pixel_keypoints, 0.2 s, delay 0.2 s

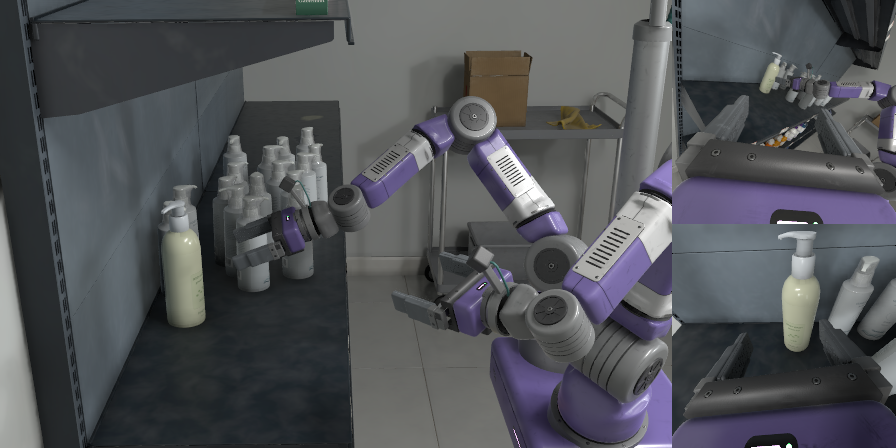R -184 46 1597, -94 34 9, -9 -48 87, 94. L 127 82 1178, -66 -19 72, 70 -50 51, 94. Camera 774, -1 -94 -35

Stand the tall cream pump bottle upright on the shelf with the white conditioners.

R456502518397549515401514518 L655618500
